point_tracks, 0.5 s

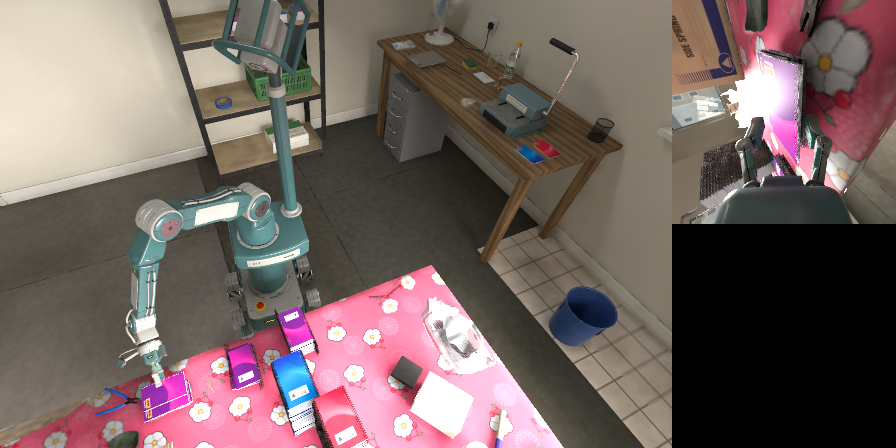R -543 489 1161, 36 92 -13, -20 22 95, 44. Base. Camera 1990, 1 -65 -76
0: (148.1, 343.7, 1.177)
1: (157.0, 383.0, 1.130)
2: (162.1, 379.2, 1.191)
base: (0.000, 0.000, 0.000)

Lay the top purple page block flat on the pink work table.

0: (146.8, 342.0, 1.170)
1: (156.4, 380.6, 1.132)
2: (159.3, 379.3, 1.163)
